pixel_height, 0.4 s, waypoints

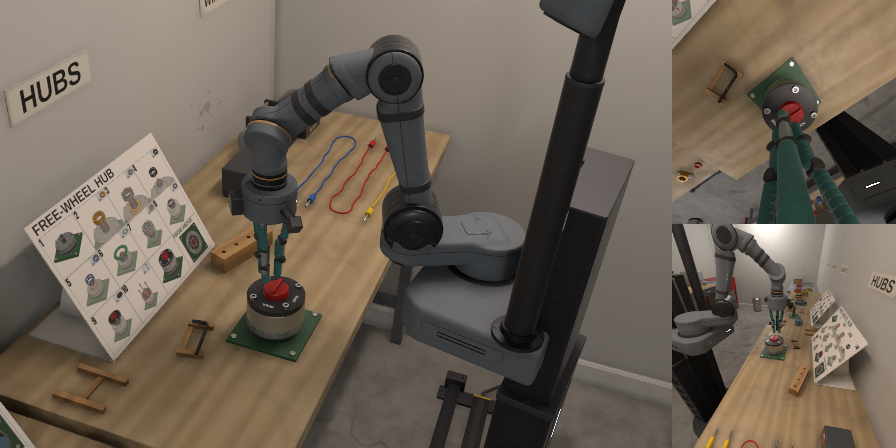R -74 859 1135, 0 100 1, 24 -1 97, 20. Base. Camera 1013, 4 55 84, 100 -7 0

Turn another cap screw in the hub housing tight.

R254276146499419500501 B500500500
